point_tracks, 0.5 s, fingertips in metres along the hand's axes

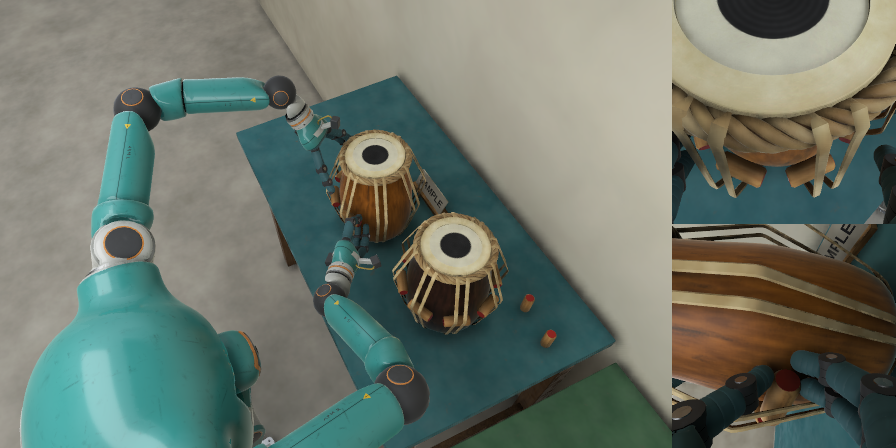R 57 2 1253, 30 -68 67, 27 73 63, 15, tips 0 -16 146, 12 13 145, -12 18 147. L 11 -144 1259, 57 61 55, -34 78 -52, 126, tips 0 75 146, 12 -74 147, -12 -74 147. Base. Camera 1919, -7 -58 -81
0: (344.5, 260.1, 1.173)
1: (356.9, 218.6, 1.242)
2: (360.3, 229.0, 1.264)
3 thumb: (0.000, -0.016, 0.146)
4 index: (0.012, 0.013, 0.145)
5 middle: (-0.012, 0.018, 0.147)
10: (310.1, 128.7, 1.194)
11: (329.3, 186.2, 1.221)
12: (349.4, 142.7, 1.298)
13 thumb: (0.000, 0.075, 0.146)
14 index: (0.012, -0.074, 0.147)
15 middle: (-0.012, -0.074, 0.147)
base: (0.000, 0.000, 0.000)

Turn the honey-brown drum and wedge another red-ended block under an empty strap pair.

0: (337.9, 275.3, 1.144)
1: (349.5, 228.9, 1.207)
2: (355.4, 245.0, 1.241)
3 thumb: (0.000, -0.028, 0.146)
4 index: (0.012, 0.025, 0.146)
5 middle: (-0.012, 0.029, 0.147)
10: (293.6, 114.0, 1.156)
11: (317.1, 172.4, 1.185)
12: (333.8, 127.5, 1.264)
